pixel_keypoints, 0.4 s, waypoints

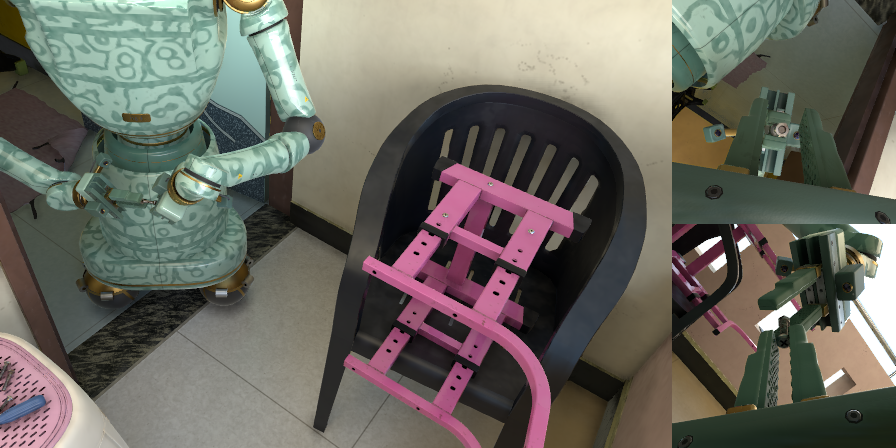R -414 -49 1151, 92 12 -37, -26 -52 -81, 11. L -365 -41 1135, -61 20 77, -29 84 -45, 26. Camera 1389, 10 -73 -67

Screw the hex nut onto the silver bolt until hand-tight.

R261456501303472491303455510 L358479518324485515324453491
